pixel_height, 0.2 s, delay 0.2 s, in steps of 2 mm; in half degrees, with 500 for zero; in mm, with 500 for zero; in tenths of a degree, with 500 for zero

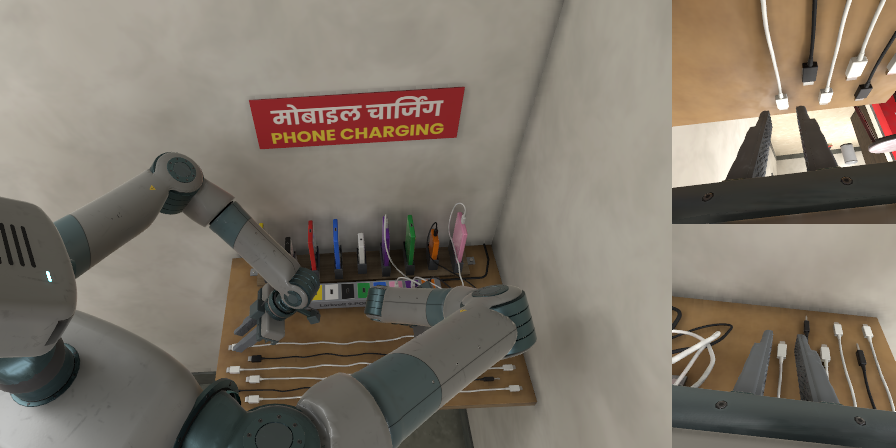R 271 1070 576, 86 51 3, 1 4 -100, 28. L -294 1070 560, -65 76 -5, 8 0 -100, 32. Base. Camera 1962, -4 76 65, 100 6 0

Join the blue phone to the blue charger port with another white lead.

R474328443495497499500 L239339444500500502500
